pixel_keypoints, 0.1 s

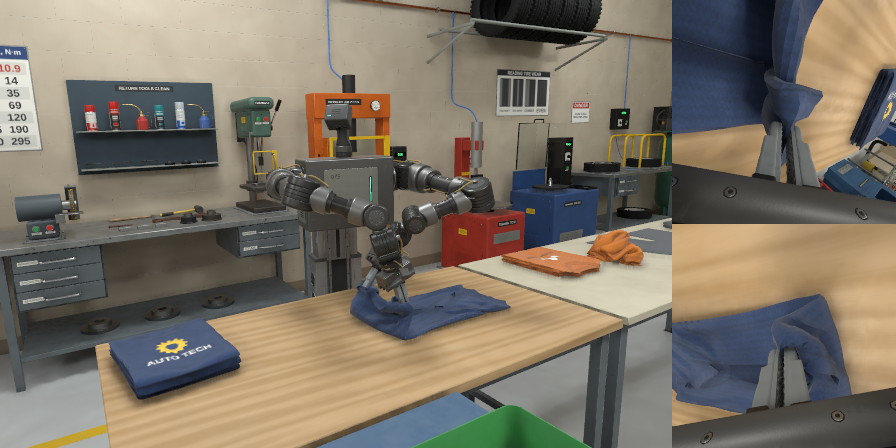R 208 237 1431, 32 88 35, -79 45 -42, 4. L 110 211 1592, -52 83 -18, -68 -53 -51, 7. Base. Camera 621, -3 -98 -19

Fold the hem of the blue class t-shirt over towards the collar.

R548565495561613493557617496 L544547496525590499528593496 B498500521
